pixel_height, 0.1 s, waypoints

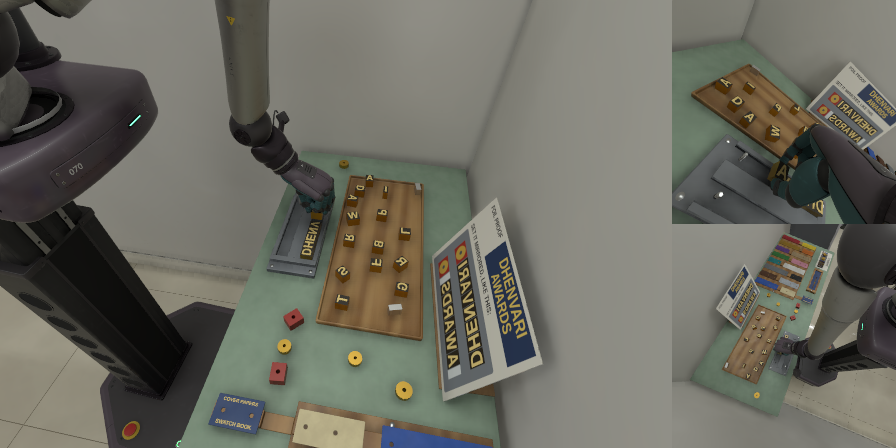R -37 548 556, 0 100 -1, 99 -1 -17, 10, tips 15 30 125, 15 65 126, 7 45 65, -10 41 58, -22 41 52. Base. Camera 610, 1 73 68, 100 -1 0

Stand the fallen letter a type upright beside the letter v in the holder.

R316215039499500500490t500509497i501491498m500500500r501499501l501500501 B500500500
